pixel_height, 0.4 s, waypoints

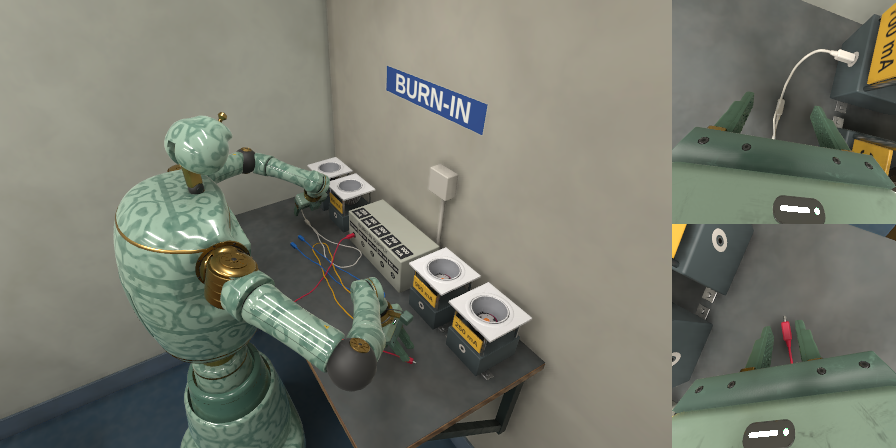R 142 917 671, 49 85 -20, -42 2 -91, 32. L -162 883 1322, -28 83 48, 86 -1 51, 80. Base. Camera 960, -3 59 81, 100 5 0

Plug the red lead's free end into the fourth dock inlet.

R405355020500505500491 L306208077 B500500500
